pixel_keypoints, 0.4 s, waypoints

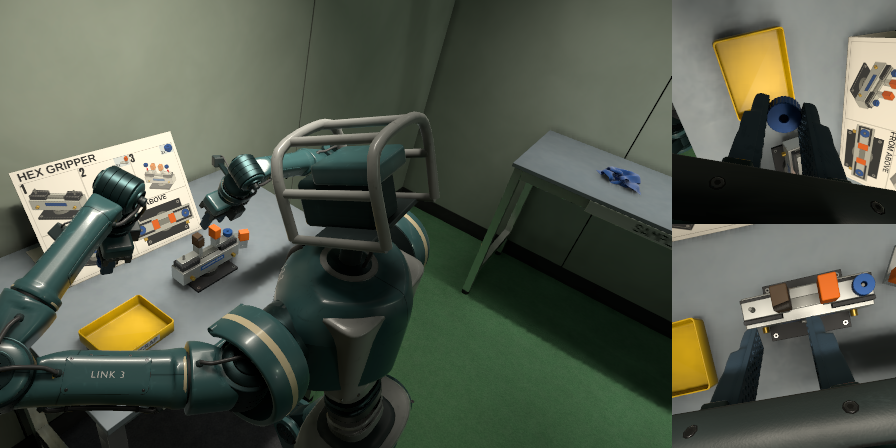R -300 -9 1146, -53 49 70, 59 -38 71, 36. L -433 69 884, -44 59 68, -43 -80 42, 25. Base. Camera 916, 16 -80 -58

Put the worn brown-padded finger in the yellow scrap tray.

R385473527360518527378505525 L262507439250549443252575446 B500500500
